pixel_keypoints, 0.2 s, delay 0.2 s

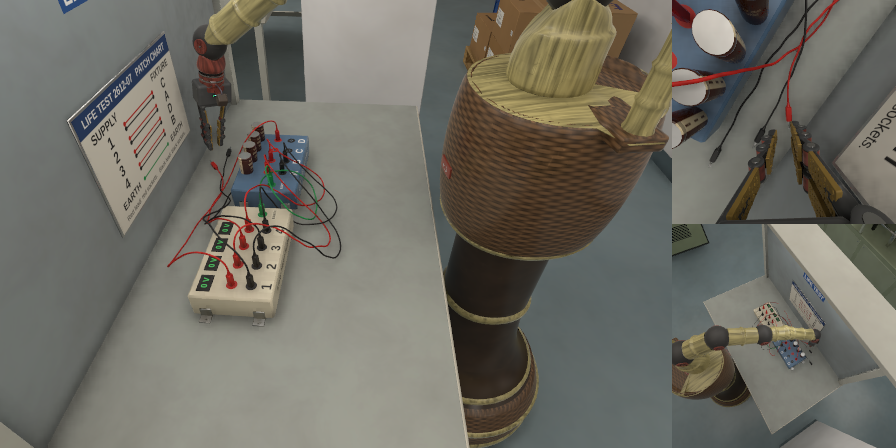R -352 -244 1218, -16 73 67, -83 27 -49, 22. Base. Camera 730, 0 -73 -68

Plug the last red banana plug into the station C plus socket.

R378323509386377508372381508 B500500500
